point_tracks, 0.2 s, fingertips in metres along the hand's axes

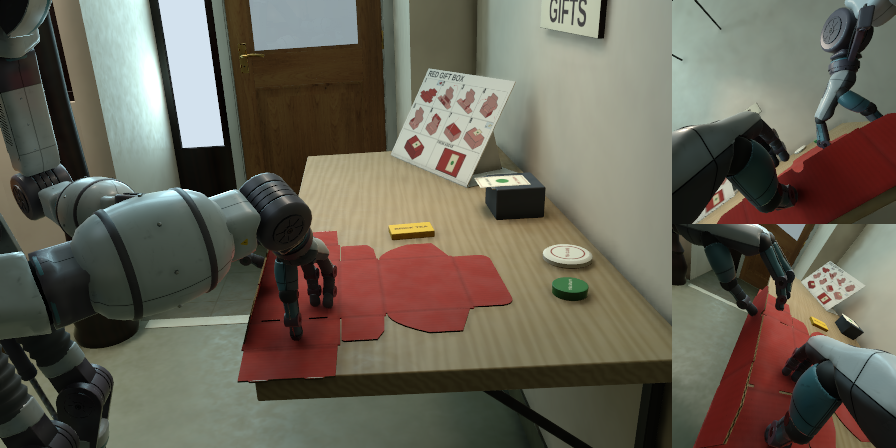R -47 146 1000, 9 93 35, 33 -36 87, 82, tips 22 6 153, 29 109 154, 6 109 154. L -129 42 1120, 77 59 23, -64 72 29, 42, tips 20 -24 154, 30 -86 155, 6 -87 155. Base. Camera 517, -7 -93 -36
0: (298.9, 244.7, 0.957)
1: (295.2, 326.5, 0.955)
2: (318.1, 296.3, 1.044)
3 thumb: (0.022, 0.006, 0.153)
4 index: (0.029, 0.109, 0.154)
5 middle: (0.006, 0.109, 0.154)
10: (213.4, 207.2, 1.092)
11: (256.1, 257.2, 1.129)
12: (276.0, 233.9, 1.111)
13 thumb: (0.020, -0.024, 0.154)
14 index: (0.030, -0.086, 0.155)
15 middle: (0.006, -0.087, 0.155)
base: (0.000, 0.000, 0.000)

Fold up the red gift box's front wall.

0: (299.5, 253.4, 0.962)
1: (295.1, 335.2, 0.958)
2: (318.1, 304.4, 1.049)
4 index: (0.030, 0.111, 0.155)
5 middle: (0.006, 0.111, 0.155)
10: (231.3, 208.7, 1.093)
11: (273.9, 257.5, 1.128)
12: (290.8, 239.0, 1.114)
13 thumb: (0.023, -0.036, 0.152)
15 middle: (0.006, -0.086, 0.154)
